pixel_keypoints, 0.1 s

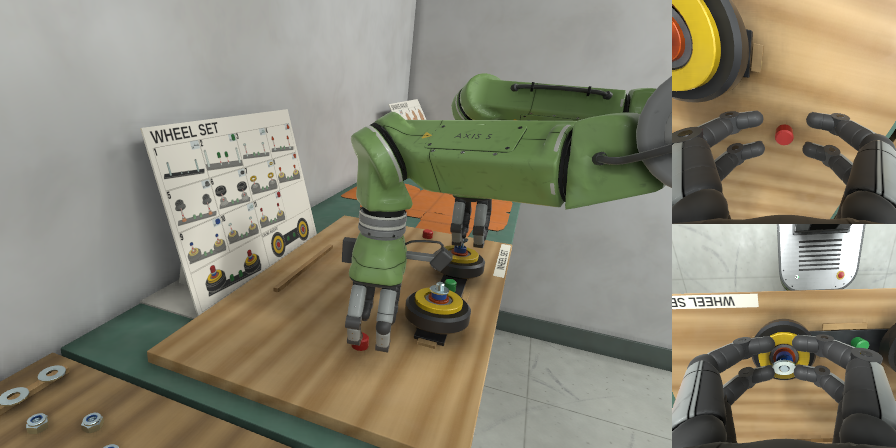R 248 37 836, 2 95 30, -40 28 -87, 16, tips 18 -16 130, 18 16 131, -18 18 131, -18 -19 131. L 52 151 627, -4 94 33, -24 31 -92, 42, tips 18 29 131, 18 -29 131, -18 -29 130, -18 29 130. Base. Camera 387, 4 -94 -33

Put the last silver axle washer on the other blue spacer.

R637440504634530506630541501t500500500i500500500m500486493r500514493 L543542500533679504540645497t500500500i500500500m500500500r500500500 B500500500
